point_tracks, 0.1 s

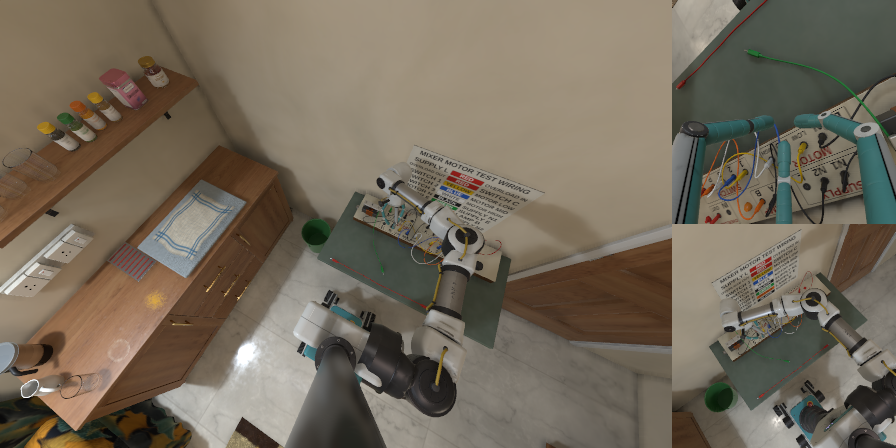R 280 1 1107, 9 70 71, 4 -71 70, 27, tips 0 -19 199, 17 10 200, -17 10 199. Base. Camera 1958, 0 -42 -91
0: (394.1, 204.7, 1.022)
1: (392.3, 226.6, 1.090)
2: (391.0, 219.9, 1.123)
3: (0.000, -0.019, 0.199)
4: (0.017, 0.010, 0.200)
5: (-0.017, 0.010, 0.199)
base: (0.000, 0.000, 0.000)

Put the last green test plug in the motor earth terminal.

0: (389.0, 216.0, 1.055)
1: (389.4, 239.9, 1.093)
2: (387.4, 234.8, 1.134)
